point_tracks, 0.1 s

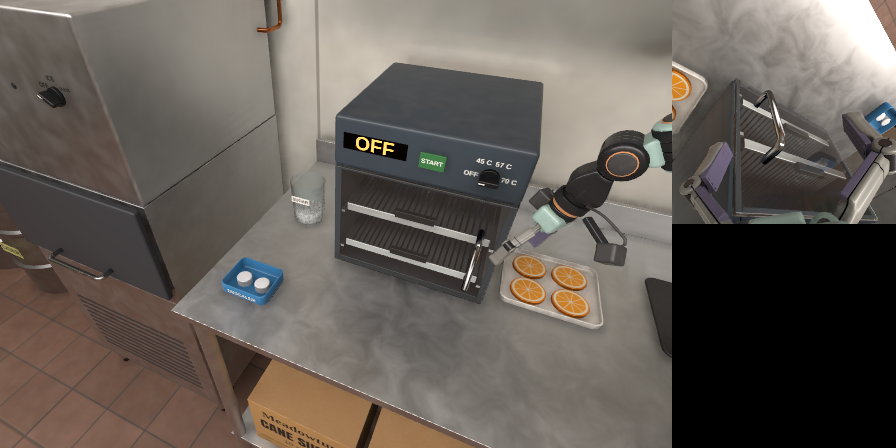R 276 44 587, -29 61 74, -83 22 -51, 92. Camera 642, 1 -78 -63
0: (570.8, 200.5, 0.498)
1: (533.0, 242.1, 0.615)
2: (490.6, 261.0, 0.558)

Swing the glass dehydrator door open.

0: (572.3, 205.5, 0.499)
1: (530.6, 236.4, 0.623)
2: (495.8, 267.6, 0.563)
